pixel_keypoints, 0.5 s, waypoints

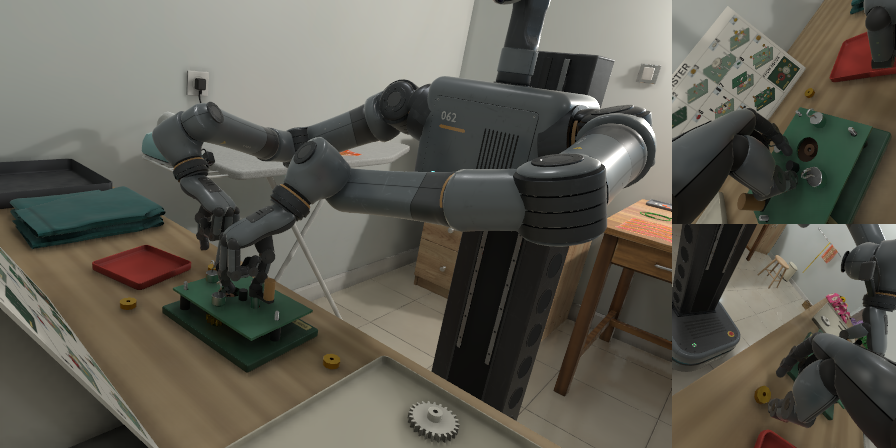R -233 43 938, -15 96 22, 87 24 -43, 18, tips 16 23 124, 26 70 125, 6 44 75, -13 40 66. L -145 96 763, -10 97 22, 89 -1 45, 10, tips 16 -28 123, 25 -65 125, 6 -44 75, -13 -40 67. Camera 426, 13 -94 -32

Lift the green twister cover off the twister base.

R385441500371527501387536499t500499500i501501500m500500499r500500500 L411483502t500500500i500499500m500500500r500500500
